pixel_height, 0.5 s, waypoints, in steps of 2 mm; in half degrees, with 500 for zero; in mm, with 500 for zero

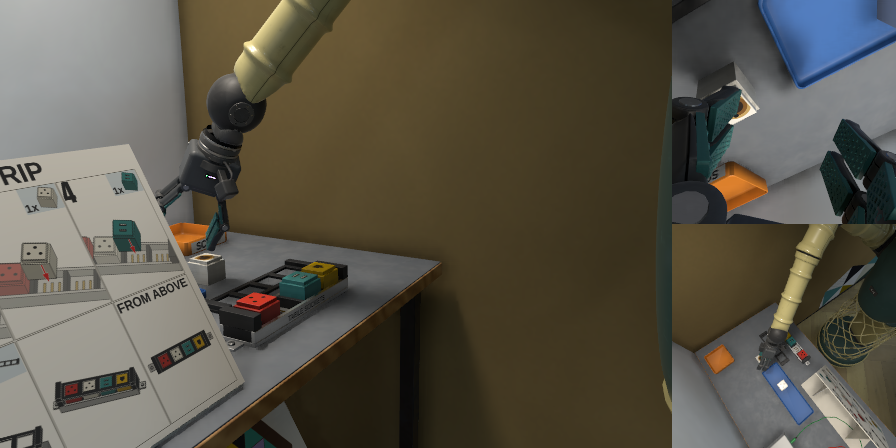R -250 235 949, -45 87 20, -87 -37 -33, 79. Camera 1114, 0 24 97, 100 2 0

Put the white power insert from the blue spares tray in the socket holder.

R166233441532439491500
